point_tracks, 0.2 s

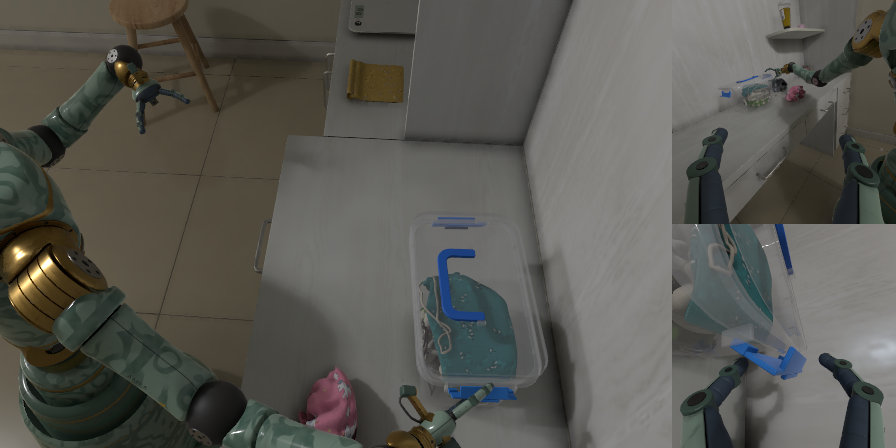R 189 231 783, 78 -41 48, 24 -51 -83, 55, tips 0 -33 96, 0 32 97. L -321 -204 1085, 58 69 -43, -80 59 -14, 83, tips 0 50 96, 0 -49 97. Camera 915, -1 -60 -80
0: (411.7, 447.4, 0.726)
1: (463.6, 401.2, 0.814)
2: (488.0, 386.6, 0.752)
3: (0.000, -0.033, 0.096)
4: (0.000, 0.032, 0.097)
10: (135.2, 76.5, 1.136)
11: (139.8, 129.5, 1.077)
12: (186.2, 98.5, 1.092)
13: (0.000, 0.050, 0.096)
14: (0.000, -0.049, 0.097)

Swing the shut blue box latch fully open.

0: (409.4, 438.9, 0.722)
1: (460.7, 403.2, 0.815)
2: (484.1, 380.2, 0.759)
4: (0.000, 0.033, 0.097)
10: (135.2, 76.5, 1.137)
11: (139.8, 129.4, 1.078)
12: (186.1, 98.5, 1.092)
